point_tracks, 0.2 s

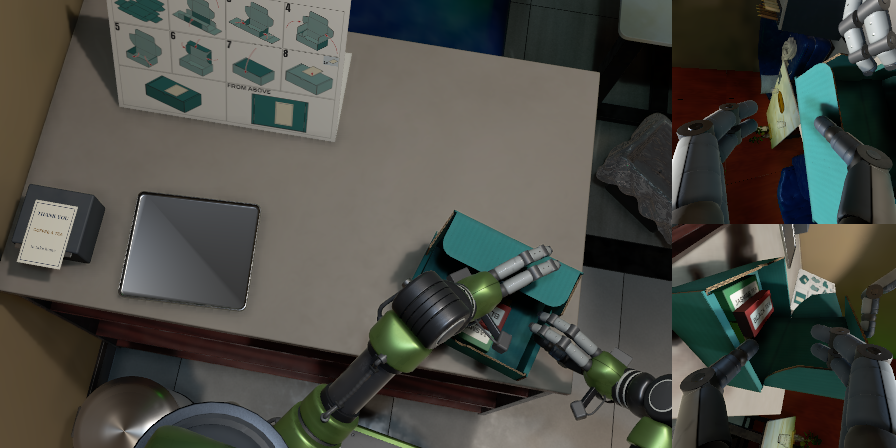R 331 175 1247, -74 -51 45, -21 -45 -87, 58, tips 0 -38 145, 12 38 146, -12 38 147. L 286 67 1129, 84 -31 44, -29 42 86, 63, tips 0 43 145, 12 -37 147, -12 -37 147. Base. Camera 1365, 0 -29 -96
0: (608.1, 376.6, 1.194)
1: (541.0, 339.7, 1.281)
2: (541.8, 323.7, 1.213)
3: (0.000, -0.038, 0.145)
4: (0.012, 0.038, 0.146)
5: (-0.012, 0.038, 0.147)
10: (468.5, 298.4, 1.076)
11: (517.9, 279.3, 1.165)
12: (546.9, 258.1, 1.093)
13: (0.000, 0.043, 0.145)
14: (0.012, -0.037, 0.147)
15: (-0.012, -0.037, 0.147)
base: (0.000, 0.000, 0.000)

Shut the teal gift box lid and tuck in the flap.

0: (607.2, 376.8, 1.196)
1: (540.1, 341.0, 1.288)
2: (541.2, 322.8, 1.212)
3: (0.000, -0.047, 0.145)
10: (467.8, 298.6, 1.081)
11: (516.3, 279.9, 1.170)
12: (546.0, 258.6, 1.098)
13: (0.000, 0.044, 0.145)
